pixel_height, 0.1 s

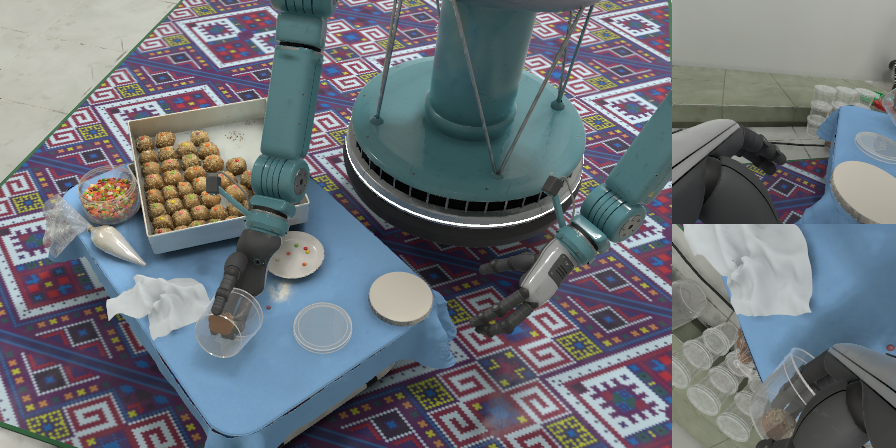R -148 768 563, -30 -7 -95, -3 100 -6, 28, tips 15 25 124, 21 68 125, 4 68 125. L 235 813 642, -74 65 18, 24 0 97, 92, tips 15 7 124, 21 -100 125, 4 -100 125. Camera 851, 1 72 70, 100 -2 0

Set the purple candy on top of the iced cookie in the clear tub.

R218316085501501499485t500506499i501497499m500496499 L483294038500500500499t500500500i500500500m500500500
